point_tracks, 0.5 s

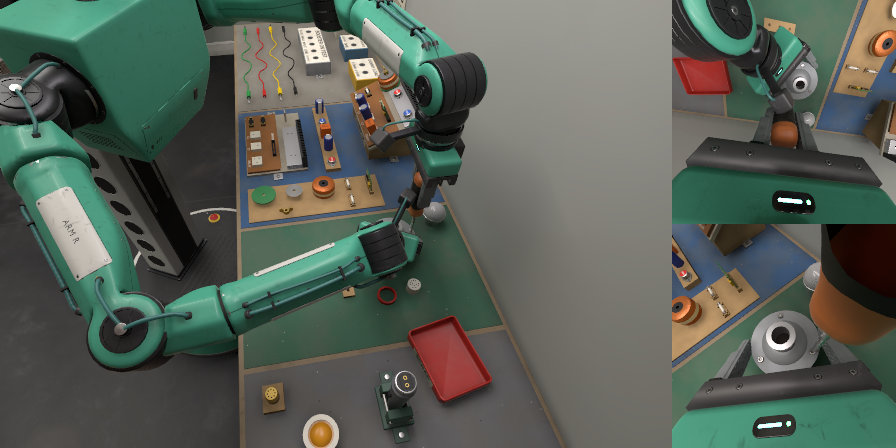R 120 25 803, 23 -7 97, 94 27 -21, 98. L 148 -54 657, 0 62 79, -16 -78 61, 29. Base. Camera 1497, 0 -62 -78
0: (385.2, 241.2, 0.686)
1: (364.7, 226.9, 0.815)
2: (418.1, 242.4, 0.791)
10: (434.2, 137.6, 0.562)
11: (415.6, 182.2, 0.672)
12: (424.0, 202.5, 0.642)
base: (0.000, 0.000, 0.000)

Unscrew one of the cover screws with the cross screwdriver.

0: (385.4, 241.3, 0.687)
1: (367.2, 227.5, 0.814)
2: (416.0, 241.8, 0.792)
10: (433.9, 137.6, 0.562)
11: (421.4, 188.2, 0.662)
12: (417.4, 195.7, 0.652)
